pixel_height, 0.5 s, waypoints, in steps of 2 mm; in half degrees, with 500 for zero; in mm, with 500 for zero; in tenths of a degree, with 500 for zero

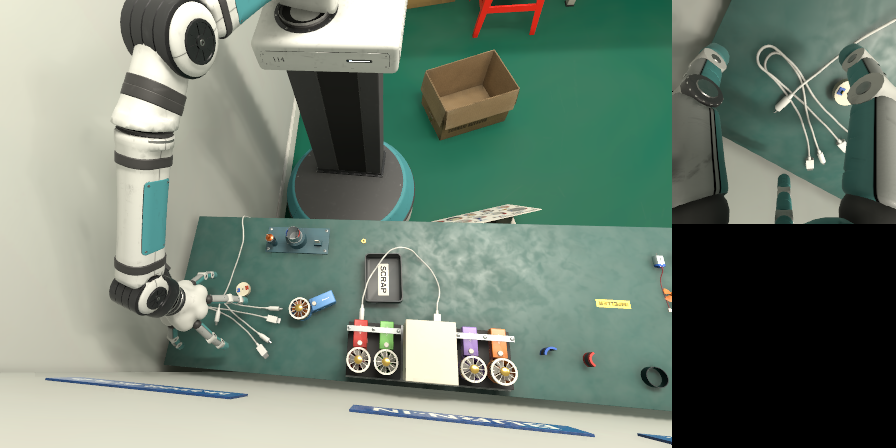R -409 808 128, -1 100 0, 94 0 -33, 158, tips 0 -90 147, 85 -28 146, 53 73 147, -53 73 147, -86 -28 146. Base. Camera 1681, -12 92 38, 99 13 0

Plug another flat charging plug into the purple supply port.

R208295445498507487478t500514500i484505500m491487500r509487500l516505500 B500500500
